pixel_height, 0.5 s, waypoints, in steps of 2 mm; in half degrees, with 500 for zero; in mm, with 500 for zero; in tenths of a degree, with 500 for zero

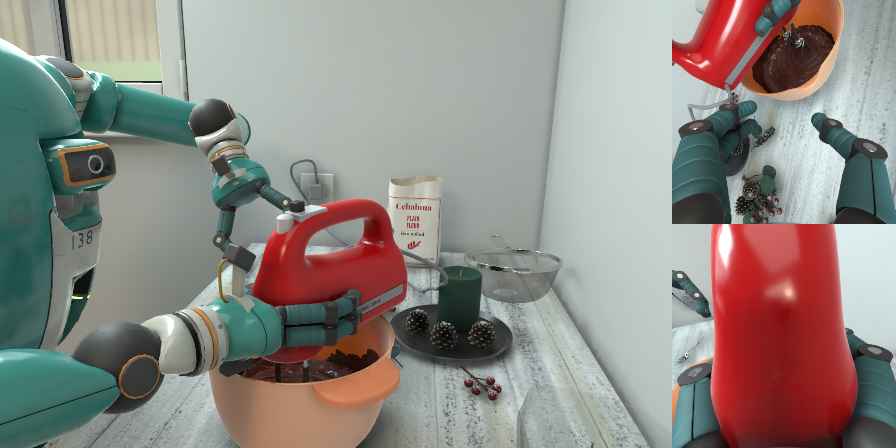R -19 240 557, 66 6 74, 75 -1 -67, 70, tips 0 -43 146, 12 43 147, -12 45 147. L -97 238 722, 41 73 -55, -88 46 -4, 60, tips 0 40 146, 12 -38 146, -12 -38 147. Base. Camera 1195, 0 27 96, 100 0 0

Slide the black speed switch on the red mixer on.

R348287479499500500485t500543486i500466492m500465493 L266250478500500500501t500500500i500500500m500500500 B500500500
